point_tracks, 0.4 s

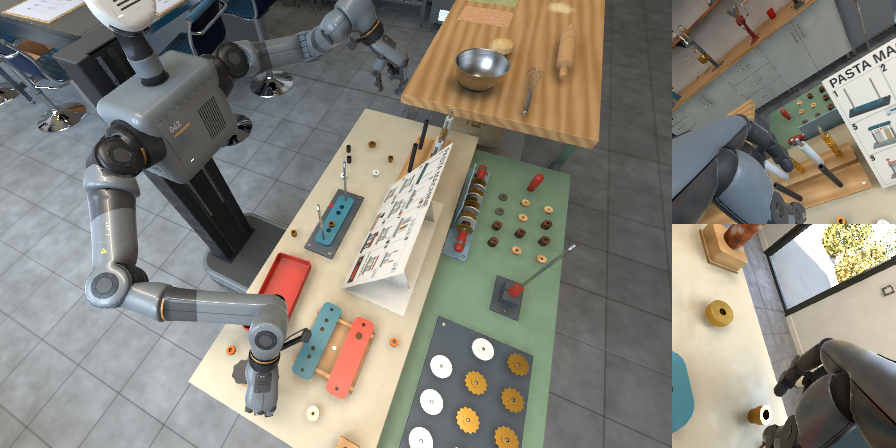R -174 406 715, -31 53 79, 7 84 -53, 18, tips 17 22 124, 26 70 125, 6 44 75, -13 41 67. L 155 -393 865, 5 54 84, -98 -14 15, 19, tips 17 -21 123, 26 -71 125, 6 -44 75, -13 -40 67. Base. Camera 857, -5 -53 -85
0: (269.1, 389.2, 0.620)
1: (262.4, 384.8, 0.725)
2: (261.5, 403.1, 0.705)
3: (0.017, 0.022, 0.124)
4: (0.026, 0.070, 0.125)
5: (0.006, 0.044, 0.075)
6: (-0.013, 0.041, 0.067)
10: (393.5, 43.0, 0.764)
11: (381.9, 85.9, 0.868)
12: (395.7, 87.0, 0.862)
13: (0.017, -0.021, 0.123)
14: (0.026, -0.071, 0.125)
15: (0.006, -0.044, 0.075)
16: (-0.013, -0.040, 0.067)
base: (0.000, 0.000, 0.000)

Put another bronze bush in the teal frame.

0: (270.6, 390.0, 0.637)
1: (263.7, 388.1, 0.739)
2: (263.1, 401.0, 0.724)
3: (0.017, 0.030, 0.124)
4: (0.025, 0.063, 0.125)
5: (0.006, 0.044, 0.074)
6: (-0.013, 0.041, 0.066)
10: (393.5, 43.0, 0.764)
11: (381.9, 86.0, 0.868)
12: (395.6, 87.0, 0.862)
16: (-0.013, -0.040, 0.066)
